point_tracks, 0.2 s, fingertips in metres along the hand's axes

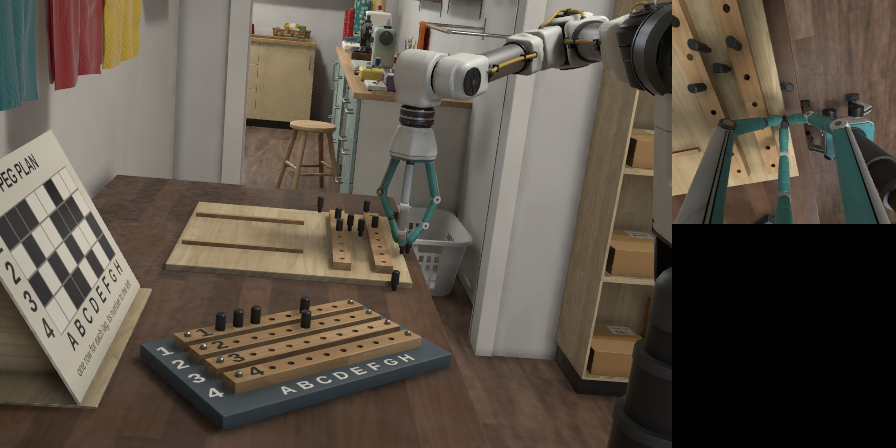R 119 25 1462, -9 96 27, 76 24 -60, 9, tips 0 -10 199, 10 6 199, -9 5 199. Base. Camera 453, 9 -96 -27
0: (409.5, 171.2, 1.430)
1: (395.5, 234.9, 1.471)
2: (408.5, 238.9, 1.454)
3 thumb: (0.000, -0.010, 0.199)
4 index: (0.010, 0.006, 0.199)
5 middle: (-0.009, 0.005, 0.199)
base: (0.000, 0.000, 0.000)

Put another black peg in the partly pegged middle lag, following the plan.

0: (410.8, 155.3, 1.419)
1: (398.6, 220.5, 1.457)
2: (407.9, 223.2, 1.445)
3 thumb: (0.000, -0.003, 0.197)
4 index: (0.002, 0.002, 0.196)
5 middle: (-0.001, 0.000, 0.196)
